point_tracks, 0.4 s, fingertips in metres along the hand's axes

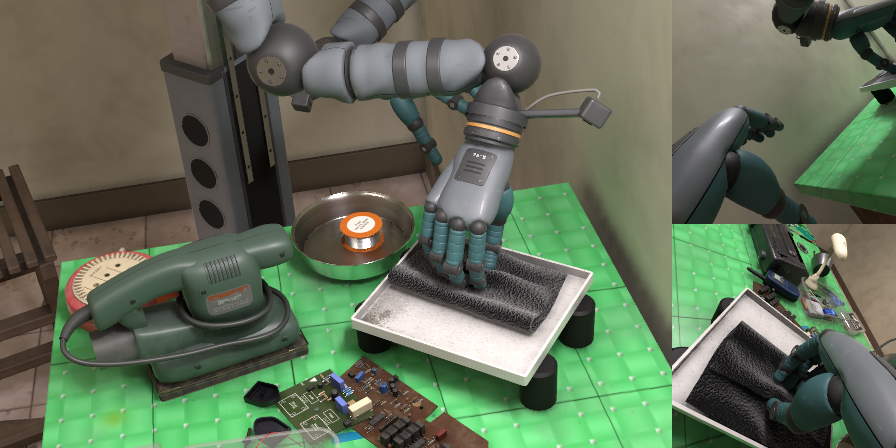R 157 49 1207, 8 83 56, -52 51 -68, 19, tips 15 30 124, 21 63 126, 4 64 125, -12 62 122, -28 66 109. L 157 -113 1439, 66 75 -2, -45 41 80, 96, tips 15 12 123, 21 -106 124, 4 -106 125, -13 -107 122, -28 -104 102. Camera 841, -10 -80 -59
0: (480.1, 174.2, 1.140)
1: (488.2, 259.2, 1.221)
2: (472.5, 278.6, 1.194)
3 thumb: (0.015, 0.030, 0.124)
4 index: (0.021, 0.063, 0.126)
5 middle: (0.004, 0.064, 0.125)
6 ring: (-0.012, 0.062, 0.122)
7 little: (-0.028, 0.066, 0.109)
10: (395.8, 64.8, 1.441)
11: (433.9, 155.5, 1.485)
12: (482.1, 112.9, 1.393)
13 thumb: (0.015, 0.012, 0.123)
14 index: (0.021, -0.106, 0.124)
15 middle: (0.004, -0.106, 0.125)
16 ring: (-0.013, -0.107, 0.122)
17 little: (-0.028, -0.104, 0.102)

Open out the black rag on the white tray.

0: (477.2, 177.3, 1.137)
1: (482.5, 265.9, 1.212)
2: (472.8, 278.0, 1.196)
3 thumb: (0.015, 0.037, 0.124)
4 index: (0.021, 0.053, 0.126)
5 middle: (0.004, 0.056, 0.125)
6 ring: (-0.012, 0.053, 0.122)
7 little: (-0.028, 0.058, 0.109)
10: (395.6, 64.7, 1.441)
11: (433.8, 155.4, 1.485)
12: (481.9, 112.9, 1.393)
